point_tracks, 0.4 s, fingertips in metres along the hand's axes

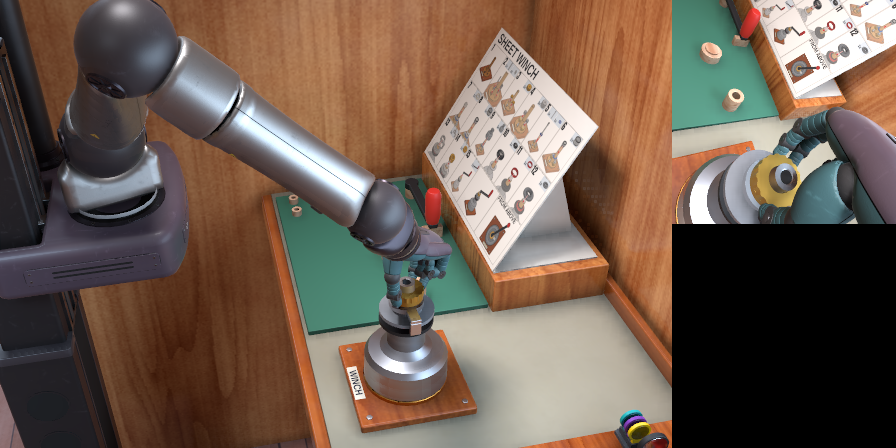R 104 93 1188, 2 81 58, 58 -48 66, 41, tips 15 18 124, 24 74 125, 6 74 125, -10 43 56, -22 42 51. Base. Camera 954, -3 -82 -57
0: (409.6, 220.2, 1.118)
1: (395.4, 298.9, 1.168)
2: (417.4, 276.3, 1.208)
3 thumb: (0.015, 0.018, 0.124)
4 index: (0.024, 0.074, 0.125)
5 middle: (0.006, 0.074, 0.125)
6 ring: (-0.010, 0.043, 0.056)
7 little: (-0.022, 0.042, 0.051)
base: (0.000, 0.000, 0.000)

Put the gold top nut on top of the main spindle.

0: (405.2, 222.5, 1.118)
1: (387.8, 289.0, 1.191)
2: (420.1, 289.1, 1.188)
3 thumb: (0.019, 0.041, 0.119)
4 index: (0.023, 0.063, 0.123)
5 middle: (0.006, 0.063, 0.122)
7 little: (-0.021, 0.041, 0.051)
